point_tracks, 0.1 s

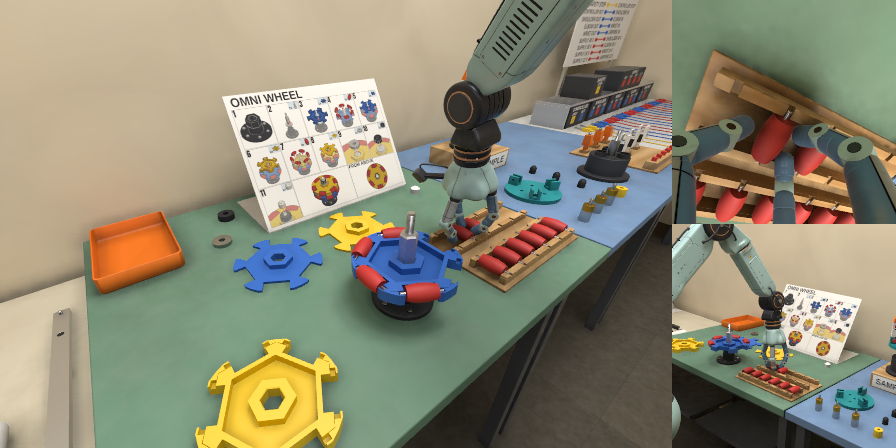R 261 8 649, 16 80 58, 80 -45 40, 32, tips 0 -38 146, 15 9 147, -15 9 146. Base. Camera 376, -2 -86 -51
0: (468.8, 174.1, 0.579)
1: (455.9, 232.8, 0.639)
2: (472.4, 220.9, 0.659)
3: (0.000, -0.038, 0.146)
4: (0.015, 0.009, 0.147)
5: (-0.015, 0.009, 0.146)
base: (0.000, 0.000, 0.000)

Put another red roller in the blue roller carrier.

0: (469.0, 174.1, 0.579)
1: (455.6, 232.8, 0.639)
2: (472.4, 220.9, 0.659)
4: (0.014, 0.008, 0.147)
